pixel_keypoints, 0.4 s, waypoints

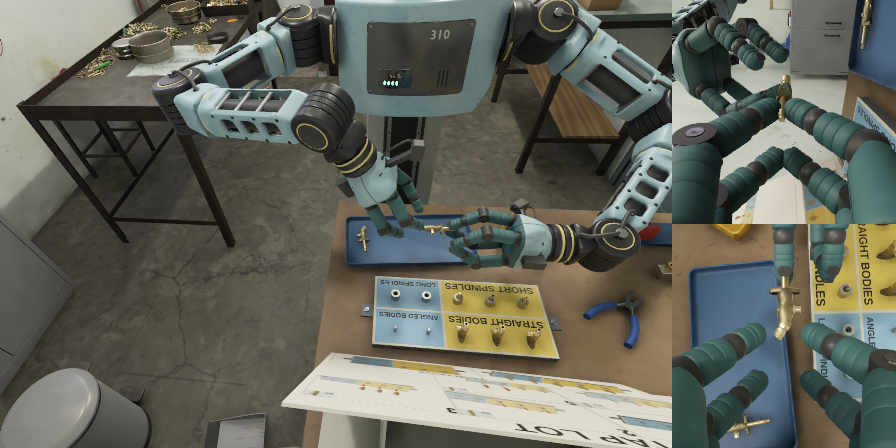R 117 -9 591, 60 58 54, -12 74 -66, 21, tips 19 -19 131, 19 19 131, -19 19 131, -19 -19 131. L 196 23 583, -99 -5 12, 6 67 74, 0, tips 19 7 131, 19 -9 132, -19 -6 129, -19 6 129. Base. Camera 567, -6 -67 -74

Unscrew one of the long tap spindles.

R537440540579492531579523527t500500500i500500501m500500500r500500500 L697526500618524497620514503t500489495i500518492m500511495r500490494 B500500500
